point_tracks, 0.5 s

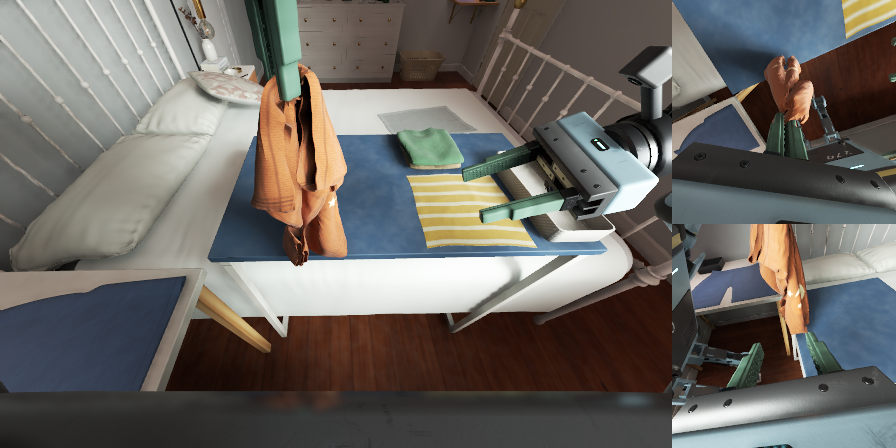R 187 -41 289, -88 26 40, 0 -83 55, 60. L -48 -129 203, -1 63 78, 82 45 -36, 3. Base. Head 0 52. Camera 1231, 0 -62 -78
0: (607.1, 155.3, 0.241)
1: (492.3, 216.5, 0.267)
2: (469.9, 169.5, 0.311)
10: (238.7, -193.6, 0.110)
11: (291.6, 83.7, 0.199)
12: (272.8, 78.0, 0.207)
base: (0.000, 0.000, 0.000)
head: (0.000, 0.899)

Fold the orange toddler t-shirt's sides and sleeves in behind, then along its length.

0: (610.8, 150.2, 0.237)
1: (493.9, 212.3, 0.262)
2: (471.1, 165.3, 0.307)
10: (226.9, -251.3, 0.102)
11: (289.7, 64.2, 0.192)
12: (267.8, 59.7, 0.199)
